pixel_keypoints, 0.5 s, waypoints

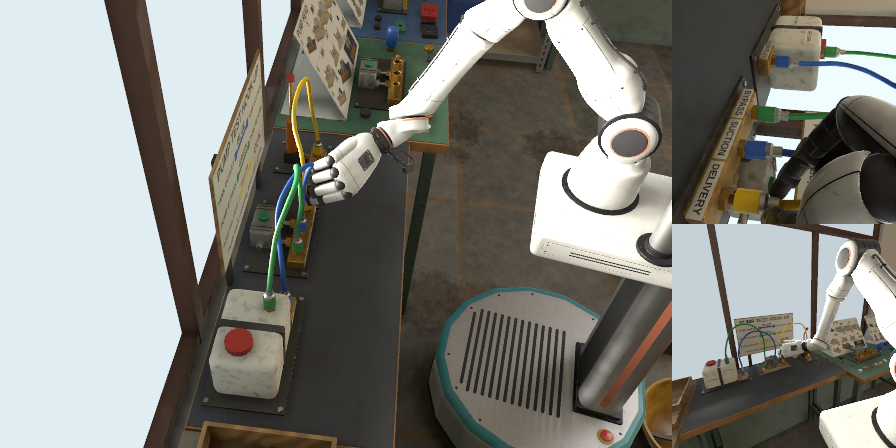R -66 -72 1487, -84 29 45, -21 59 -78, 0, tips 22 51 176, 25 81 179, 9 61 96, -14 57 85, -30 57 77. Camera 1115, 4 -69 -72

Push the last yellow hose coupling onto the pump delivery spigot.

R516437510474457511472465511t502531488i503468486m500502494r499503495l500502496
